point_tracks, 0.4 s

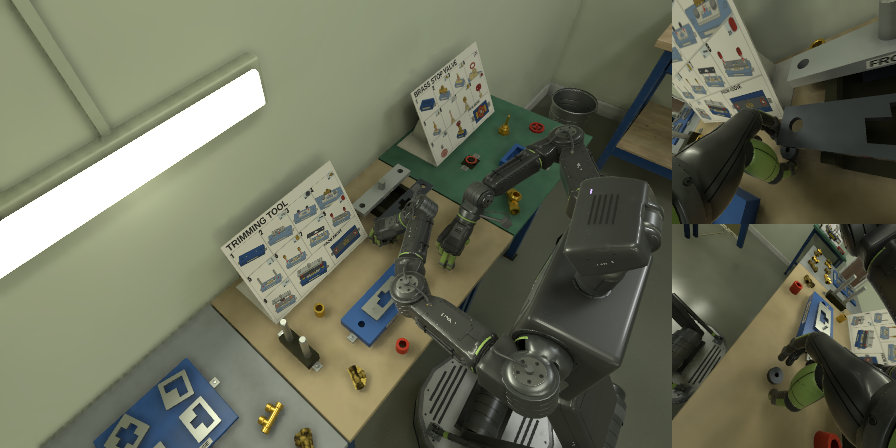R 362 108 1276, 7 61 79, -68 62 -41, 46, tips 15 16 124, 24 77 126, 6 78 125, -10 40 66, -21 39 60. L 164 54 1365, 7 60 80, 99 6 -13, 30, tips 15 -24 125, 23 -68 125, 6 -68 125, -10 -40 66, -21 -39 60. Base. Camera 1143, -6 -60 -79
0: (458.3, 235.5, 1.181)
1: (457.9, 251.2, 1.289)
2: (445.9, 265.1, 1.263)
3: (0.015, 0.016, 0.124)
4: (0.024, 0.077, 0.126)
5: (0.006, 0.078, 0.125)
6: (-0.010, 0.040, 0.066)
7: (-0.021, 0.039, 0.060)
10: (385.7, 217.1, 1.270)
11: (392.0, 239.8, 1.362)
12: (377.0, 238.8, 1.369)
13: (0.015, -0.024, 0.125)
14: (0.023, -0.068, 0.125)
15: (0.006, -0.068, 0.125)
16: (-0.010, -0.040, 0.066)
17: (-0.021, -0.039, 0.060)
base: (0.000, 0.000, 0.000)

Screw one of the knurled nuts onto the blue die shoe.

0: (458.3, 235.5, 1.181)
1: (458.0, 251.2, 1.289)
2: (446.0, 265.0, 1.263)
7: (-0.021, 0.038, 0.060)
10: (385.7, 217.1, 1.270)
11: (391.2, 239.8, 1.362)
12: (377.8, 238.9, 1.368)
13: (0.014, -0.025, 0.125)
14: (0.024, -0.067, 0.125)
15: (0.006, -0.060, 0.125)
16: (-0.010, -0.040, 0.067)
